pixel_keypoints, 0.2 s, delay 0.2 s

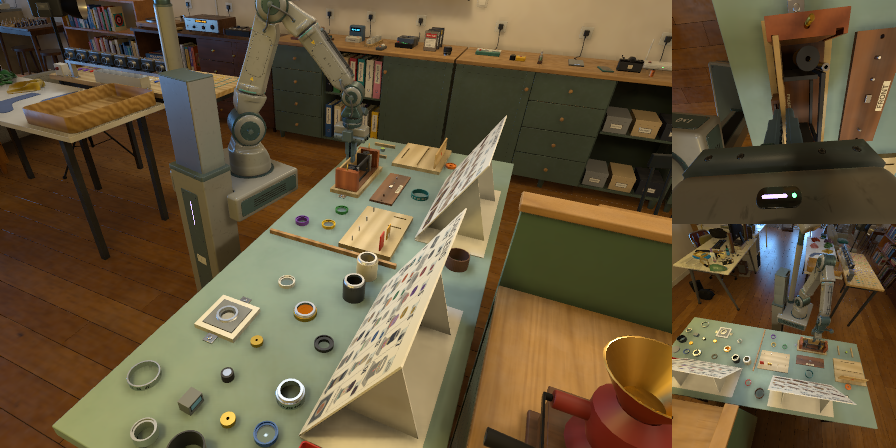R 52 -231 1463, -2 84 55, 91 24 -34, 5. Base. Camera 680, 2 -84 -54

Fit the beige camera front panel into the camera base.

R515352500509400501518402499 B500500500
